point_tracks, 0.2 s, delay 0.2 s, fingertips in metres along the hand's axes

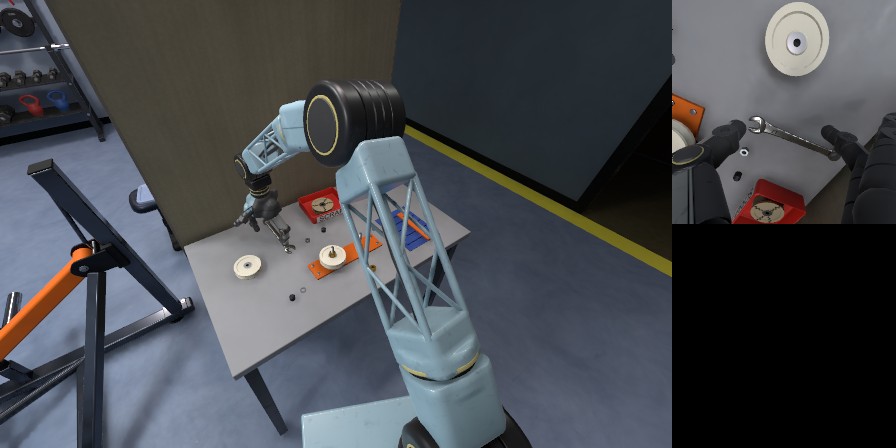R -229 33 993, 0 73 69, -85 -35 38, 103, tips 0 -64 176, 30 124 158, 0 62 178, -30 124 157. Camera 788, 0 -73 -69
0: (262.8, 205.9, 0.910)
1: (282.9, 239.2, 0.969)
2: (255.6, 226.1, 1.016)
3 thumb: (0.000, -0.064, 0.176)
4 index: (0.030, 0.124, 0.158)
5 middle: (0.000, 0.062, 0.178)
6 ring: (-0.030, 0.124, 0.157)

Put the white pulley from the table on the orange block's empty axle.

0: (237.0, 224.4, 0.854)
1: (253.9, 262.9, 0.900)
2: (238.2, 239.8, 0.972)
3 thumb: (0.000, -0.065, 0.176)
4 index: (0.030, 0.125, 0.157)
5 middle: (0.000, 0.063, 0.178)
6 ring: (-0.030, 0.125, 0.157)
